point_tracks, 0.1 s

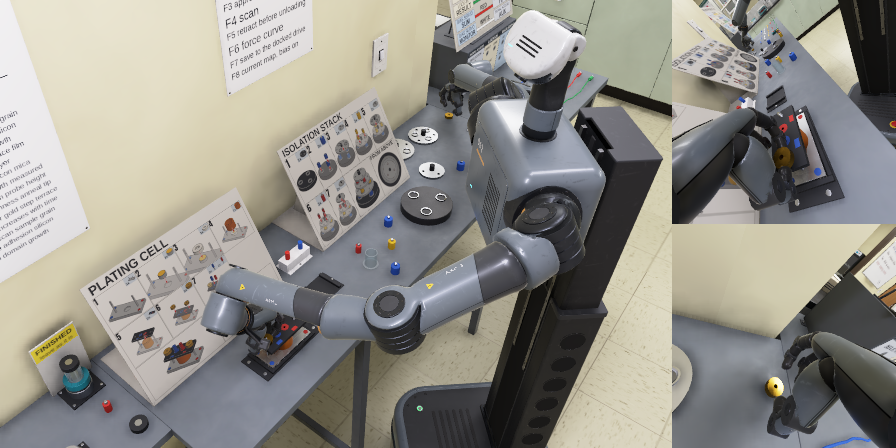R 399 -396 2148, -1 74 67, -33 -63 70, 24, tips 17 19 108, 26 74 109, 6 44 75, -13 40 67. L -157 261 1374, -2 74 67, -45 60 -67, 11, tips 17 -27 108, 25 -64 109, 6 -45 63, -13 -42 57. Base. Camera 1167, 0 -75 -67
0: (454.6, 77.7, 2.068)
1: (452.8, 112.1, 2.132)
2: (447.1, 105.8, 2.163)
3: (0.017, 0.019, 0.108)
4: (0.026, 0.074, 0.109)
5: (0.006, 0.044, 0.075)
6: (-0.013, 0.040, 0.067)
10: (261.0, 305.1, 1.294)
11: (260.9, 345.3, 1.364)
12: (268.1, 335.3, 1.384)
13: (0.017, -0.027, 0.108)
14: (0.025, -0.064, 0.109)
15: (0.006, -0.045, 0.063)
16: (-0.013, -0.042, 0.057)
base: (0.000, 0.000, 0.000)

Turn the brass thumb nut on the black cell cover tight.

0: (454.6, 77.8, 2.068)
1: (452.7, 112.1, 2.133)
2: (447.0, 105.9, 2.163)
5: (0.006, 0.044, 0.074)
6: (-0.013, 0.040, 0.066)
10: (261.6, 304.5, 1.295)
11: (262.2, 342.6, 1.370)
12: (268.9, 337.3, 1.381)
13: (0.019, -0.036, 0.104)
14: (0.024, -0.052, 0.104)
